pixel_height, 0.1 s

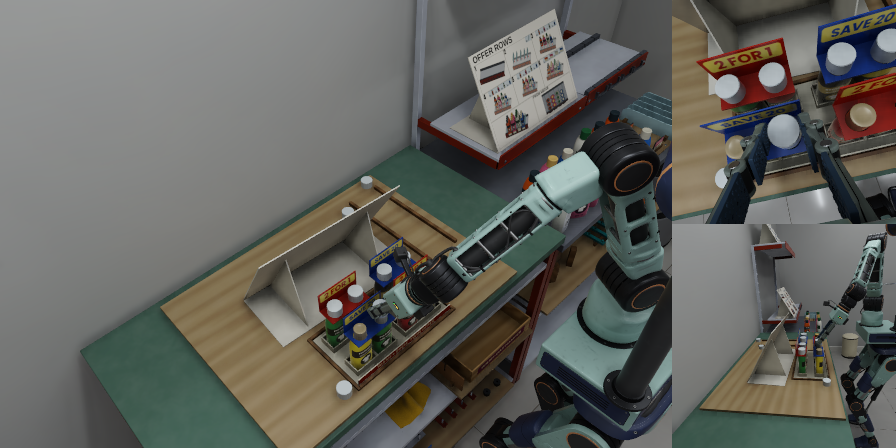R 44 1057 808, -38 82 43, 75 0 66, 36. Base. Camera 1239, -4 70 71, 100 6 0

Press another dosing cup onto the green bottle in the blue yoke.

R382307174500500500465 B500500500
